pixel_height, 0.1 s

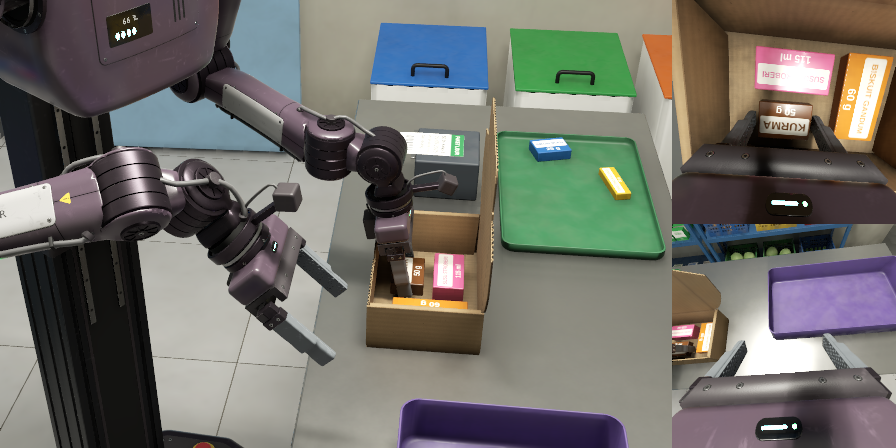R -7 715 874, 70 71 -8, -12 0 -99, 110. L 109 923 1239, 21 98 -2, -10 0 -99, 79. Base. Camera 944, 0 56 83, 100 0 0

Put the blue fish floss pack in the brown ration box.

R327317229 L405261040 B500500500
